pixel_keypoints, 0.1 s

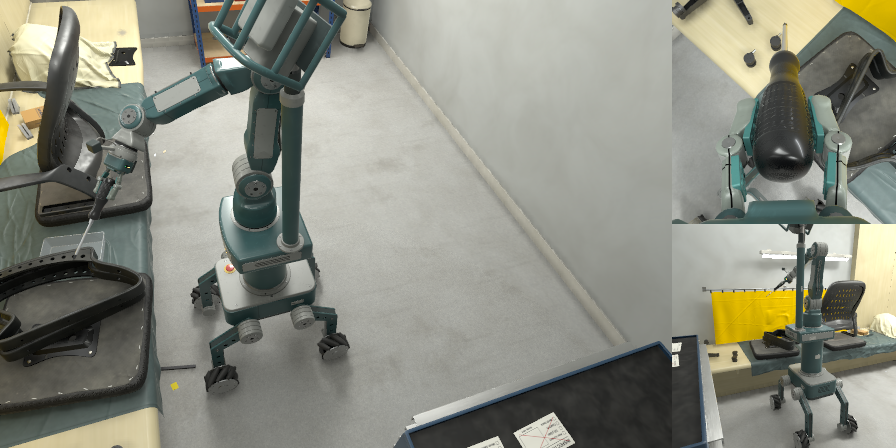R -587 -79 1118, -40 92 -3, -89 -38 23, 31. Base. Camera 1569, 9 -65 -75

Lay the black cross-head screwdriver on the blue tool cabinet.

R289388500273454503267450497 B500500500
